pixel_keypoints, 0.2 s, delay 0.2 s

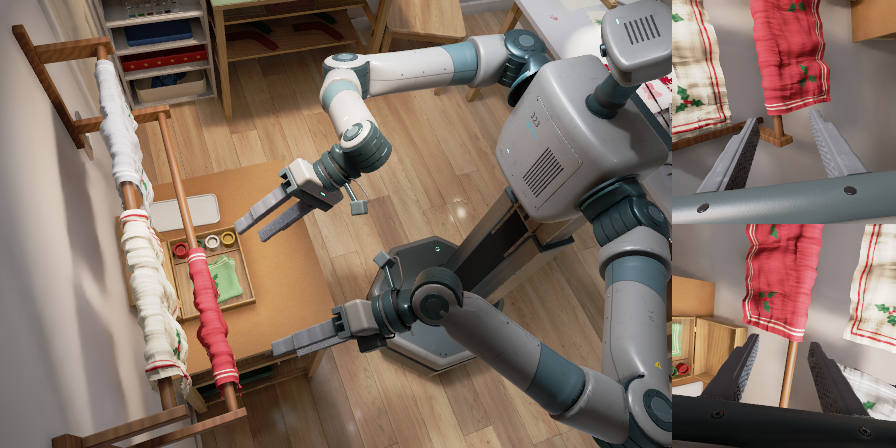R -152 11 917, -78 55 28, -47 -22 -86, 60. L -72 204 818, -85 38 36, 46 21 86, 61. Base. Camera 1448, 13 -46 -88

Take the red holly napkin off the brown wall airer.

R468453482430515482404501480 L516651491465684490439683489 B500500500
